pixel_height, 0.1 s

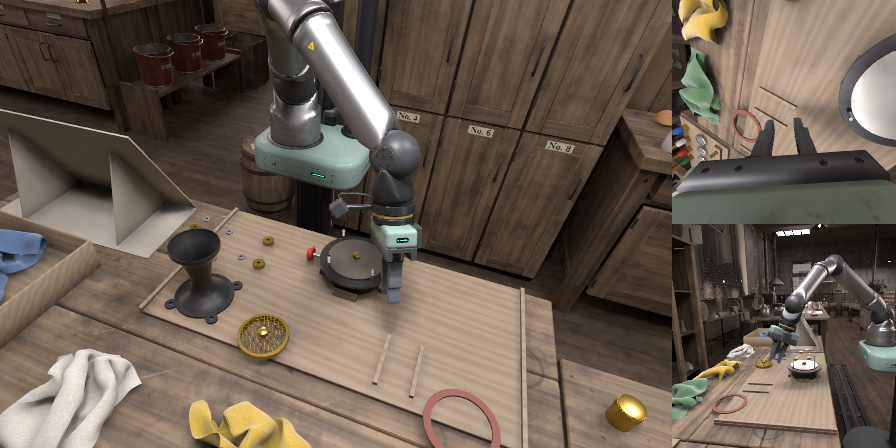R 122 494 449, 7 92 -39, -11 40 91, 27. Camera 610, 4 62 78, 100 -6 0

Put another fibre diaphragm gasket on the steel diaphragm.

R402321102493462526500
